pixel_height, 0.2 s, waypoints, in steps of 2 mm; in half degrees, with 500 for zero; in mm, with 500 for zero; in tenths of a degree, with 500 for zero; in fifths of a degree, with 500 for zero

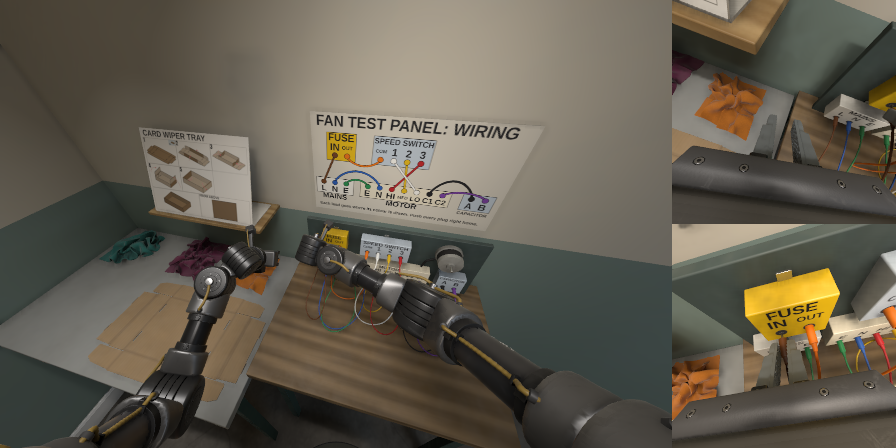R -33 600 570, 17 71 69, 97 0 -24, 10. L -229 588 528, 6 70 71, 100 0 -8, 21. Base. Head 0 40. Camera 1642, 0 64 77, 100 0 0

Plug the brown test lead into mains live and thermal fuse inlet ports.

R326248521500500500490 L270255526500500500500 B500500500
